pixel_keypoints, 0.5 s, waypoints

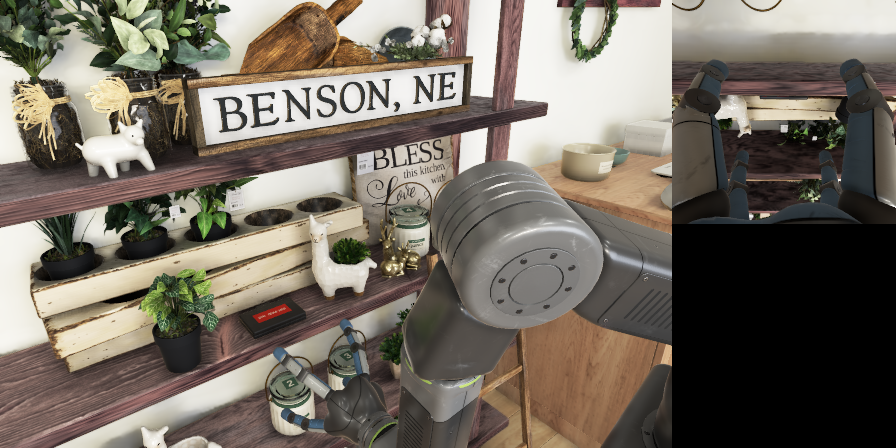R -31 242 745, -56 -30 78, -62 -48 -62, 150, tips 0 -85 147, 86 0 147, 0 86 147, -86 0 147. Camera 1296, -4 -92 -38

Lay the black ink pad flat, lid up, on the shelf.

done
